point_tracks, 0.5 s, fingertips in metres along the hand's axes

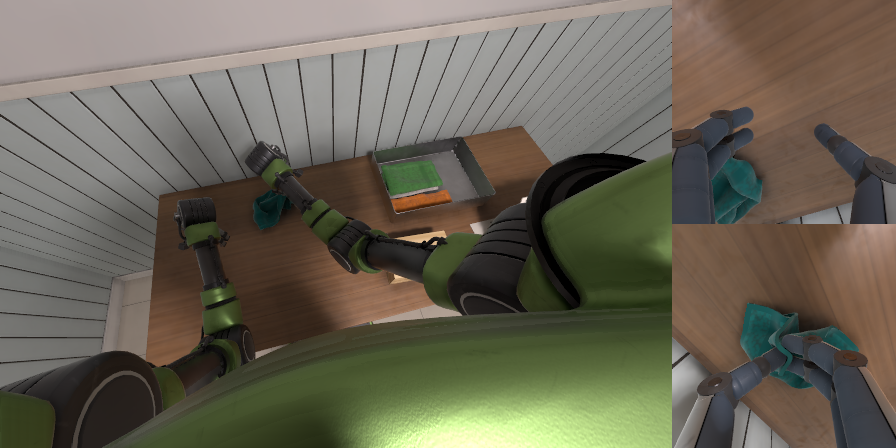R -193 -129 890, -3 48 88, -20 86 -48, 0, tips 0 -6 141, 12 7 144, -12 7 144. L -418 47 822, 0 43 90, -95 -28 13, 59, tips 0 39 146, 12 -38 146, -12 -38 147. Base. Camera 859, 0 -43 -90
0: (277.0, 165.4, 0.785)
1: (283.6, 185.8, 0.895)
2: (282.0, 190.1, 0.885)
3 thumb: (0.000, -0.006, 0.141)
4 index: (0.012, 0.007, 0.144)
5 middle: (-0.012, 0.007, 0.144)
10: (193.5, 221.7, 0.714)
11: (202.1, 233.6, 0.828)
12: (222.6, 240.1, 0.817)
13 thumb: (0.000, 0.039, 0.146)
14 index: (0.012, -0.038, 0.146)
15 middle: (-0.012, -0.038, 0.147)
base: (0.000, 0.000, 0.000)

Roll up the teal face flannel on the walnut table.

0: (292.0, 166.9, 0.780)
1: (295.0, 189.5, 0.885)
2: (291.7, 192.9, 0.875)
3 thumb: (0.000, 0.006, 0.135)
4 index: (0.012, -0.002, 0.140)
5 middle: (-0.012, -0.004, 0.140)
10: (193.5, 221.7, 0.714)
11: (202.0, 233.6, 0.828)
12: (222.6, 240.2, 0.817)
14 index: (0.012, -0.037, 0.147)
15 middle: (-0.012, -0.037, 0.147)
